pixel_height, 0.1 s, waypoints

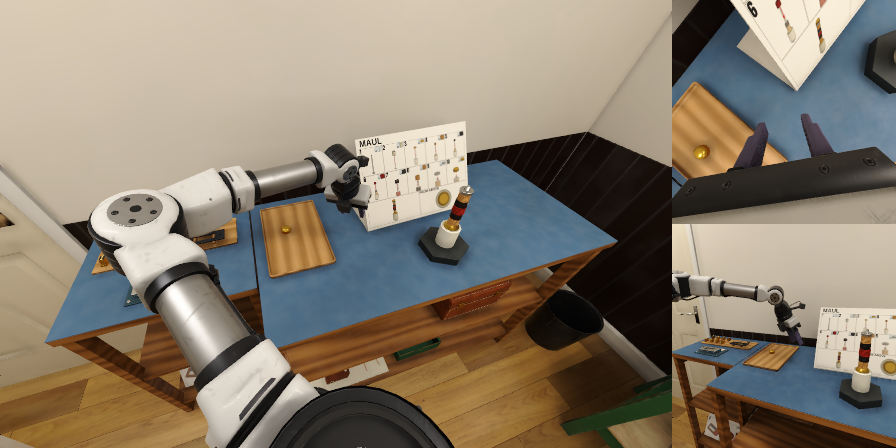R 48 493 565, 18 91 36, 93 -4 -35, 47. Base. Head 13 44. Camera 632, 0 69 72, 100 0 0

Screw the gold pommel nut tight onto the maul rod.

R326213111484495506500 B500500500 E500500
